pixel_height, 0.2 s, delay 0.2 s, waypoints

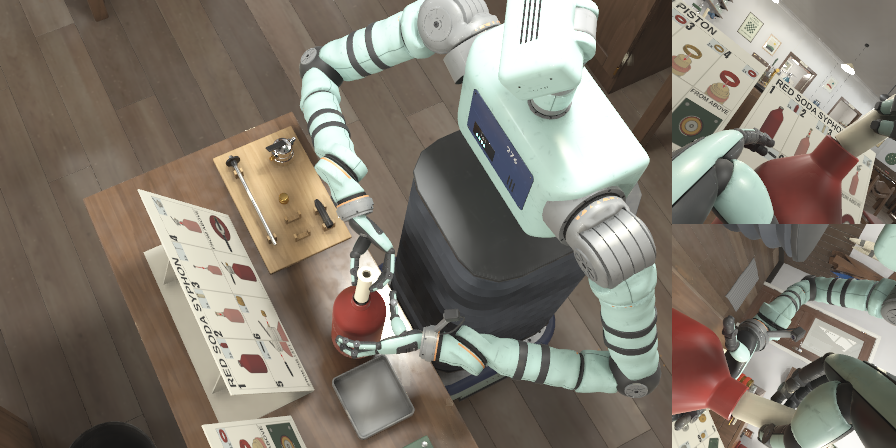R 78 1404 509, -28 39 -88, 95 -2 -32, 19, tips 13 23 104, 18 54 105, 3 54 105. L 80 1501 483, -66 9 75, 75 0 66, 81, tips 13 26 94, 18 -105 94, 3 -105 95. Base. Camera 1677, 2 91 40, 100 -2 0

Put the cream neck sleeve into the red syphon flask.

R363285268516500495486t501514496i499491497m500495498 L363314174501500501500t500500500i500500500m500500500 B500500500
